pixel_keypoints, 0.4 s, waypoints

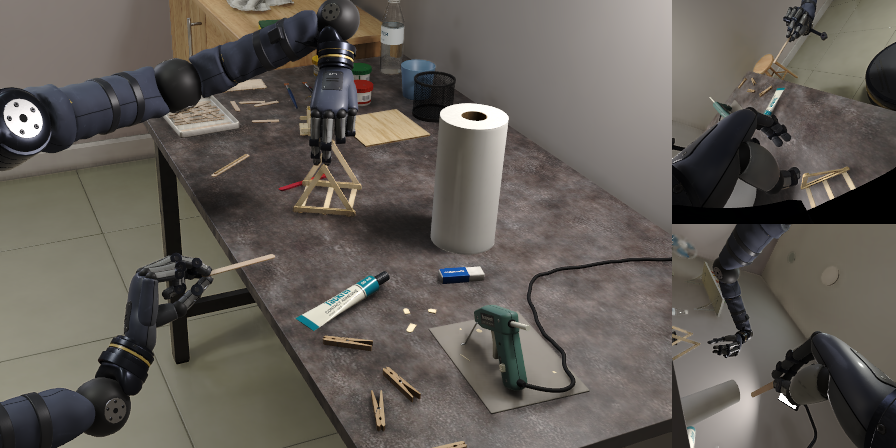R -184 72 1277, 82 -34 46, -42 -91 7, 0, tips 15 40 124, 24 50 125, 6 50 125, -10 41 60, -21 40 54. L -22 -124 1567, -2 88 48, 6 -48 88, 39, tips 15 -20 124, 23 -74 125, 6 -74 125, -10 -40 66, -22 -39 60. Camera 789, 2 -87 -49

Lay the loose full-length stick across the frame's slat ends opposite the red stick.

R285627500t499503499i499499499m500498499r500500500l500500499 L487290520488380518484399522t500500500i500501500m500500500r499500500l500500499
